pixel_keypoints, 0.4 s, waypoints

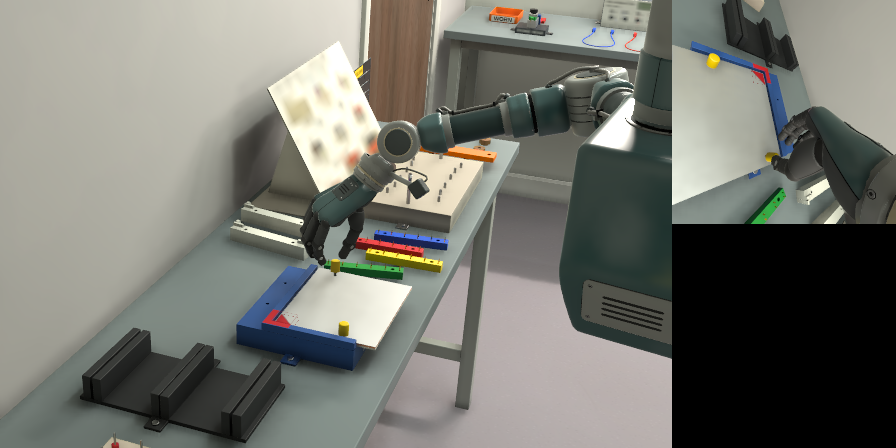R -5 51 1600, -12 82 56, -88 17 -44, 26, tips 16 28 124, 20 69 125, 4 68 125, -13 67 122, -27 69 109. Base. Camera 815, 4 -90 -43

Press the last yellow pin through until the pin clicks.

R497464500500548499478555501t500500500i500498500m500499500r500500500l500500500 B500500500
